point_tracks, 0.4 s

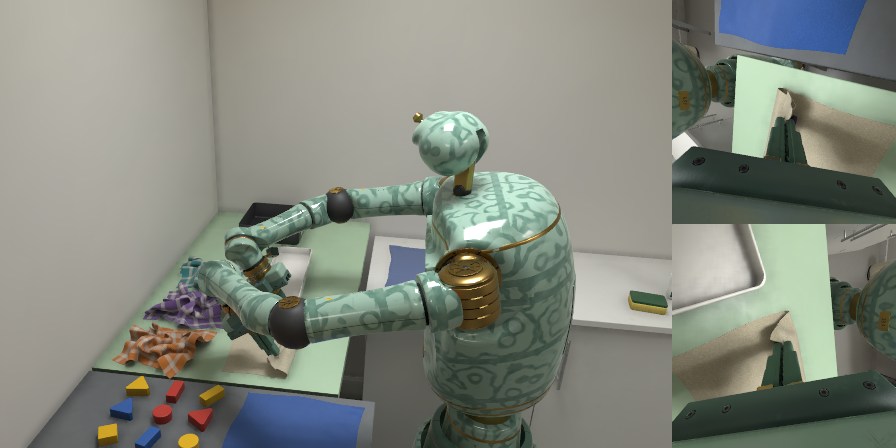R -121 220 1514, 53 81 27, 84 -44 -33, 2. L -144 286 1357, 52 81 27, -84 43 32, 2. Base. Camera 857, 3 -91 -40
0: (260.2, 273.1, 1.481)
1: (283.4, 312.1, 1.517)
2: (290.4, 308.7, 1.510)
10: (241.5, 308.5, 1.325)
11: (267.4, 351.4, 1.361)
12: (275.3, 347.8, 1.354)
base: (0.000, 0.000, 0.000)

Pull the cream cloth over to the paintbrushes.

0: (257.4, 274.3, 1.483)
1: (282.1, 312.6, 1.518)
2: (288.5, 309.3, 1.511)
10: (238.3, 310.0, 1.329)
11: (265.7, 352.1, 1.363)
12: (273.4, 348.4, 1.356)
